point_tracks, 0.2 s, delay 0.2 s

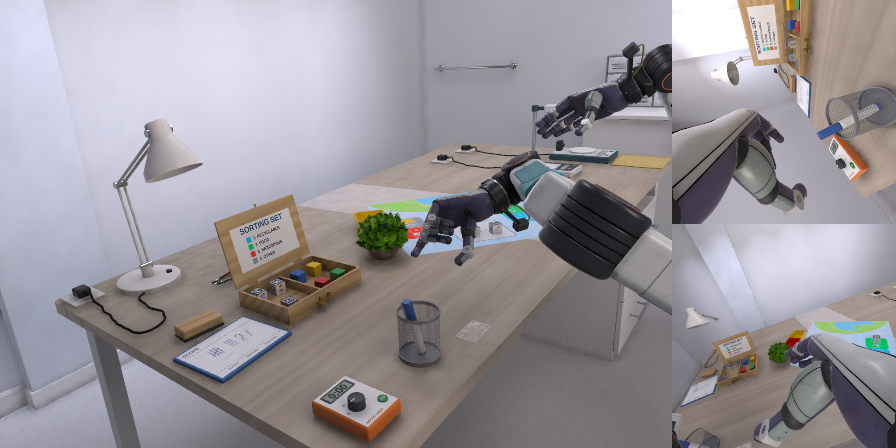R 469 -202 1118, -69 72 -8, -35 -24 91, 93, tips 15 -10 122, 21 103 119, 4 105 123, -13 105 119, -28 101 98. L 177 55 936, -45 75 -49, 82 12 -56, 41, tips 15 -6 120, 15 -88 122, 6 -36 87, -9 -31 78, -18 -32 70. Camera 585, -8 -94 -32
0: (596.3, 87.1, 1.127)
1: (579.2, 129.1, 1.067)
2: (539.9, 124.9, 1.169)
3: (0.015, -0.010, 0.122)
4: (0.021, 0.103, 0.119)
5: (0.004, 0.105, 0.123)
6: (-0.013, 0.105, 0.119)
7: (-0.028, 0.101, 0.098)
10: (458.8, 204.1, 0.995)
11: (452.3, 256.8, 0.919)
12: (420.2, 251.4, 0.954)
13: (0.015, -0.006, 0.120)
14: (0.015, -0.088, 0.122)
15: (0.006, -0.036, 0.087)
16: (-0.009, -0.031, 0.078)
17: (-0.018, -0.032, 0.070)

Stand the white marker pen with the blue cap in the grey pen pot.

0: (596.4, 86.8, 1.127)
1: (579.3, 128.9, 1.067)
2: (540.0, 124.7, 1.169)
10: (468.9, 199.1, 0.982)
11: (463.8, 252.4, 0.905)
12: (429.9, 247.0, 0.941)
13: (0.015, -0.005, 0.121)
14: (0.015, -0.090, 0.122)
15: (0.006, -0.036, 0.086)
17: (-0.017, -0.033, 0.070)
